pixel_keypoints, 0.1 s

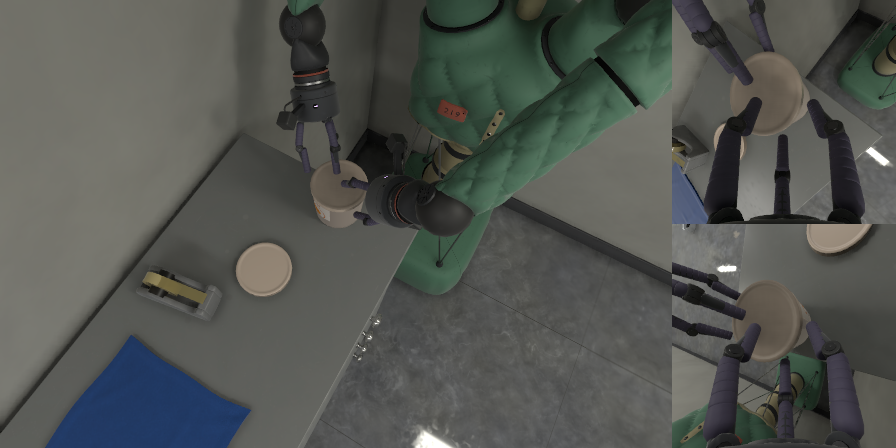R -19 -114 831, 15 88 45, -99 15 3, 60. L 46 -53 806, -41 -13 90, 84 -45 32, 60. Camera 824, 1 -41 -91

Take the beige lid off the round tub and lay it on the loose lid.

R473313489509399491469410506 L566448497543444500509468488
